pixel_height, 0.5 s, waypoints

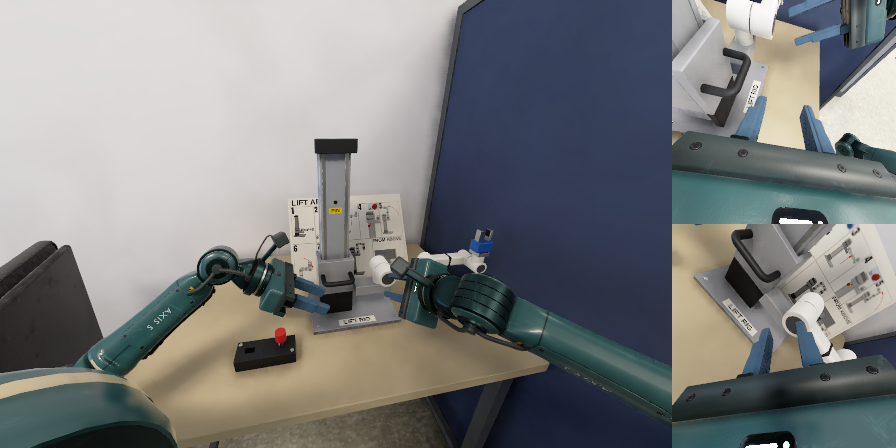R 125 312 405, -32 49 81, 31 -75 58, 31. L -32 325 376, 84 52 17, 20 0 -98, 44. Base. Head 28 22. Camera 482, 0 38 93, 100 0 0

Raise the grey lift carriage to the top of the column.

R355282170503481466500 L269322102501503502499 B500500500 E499500
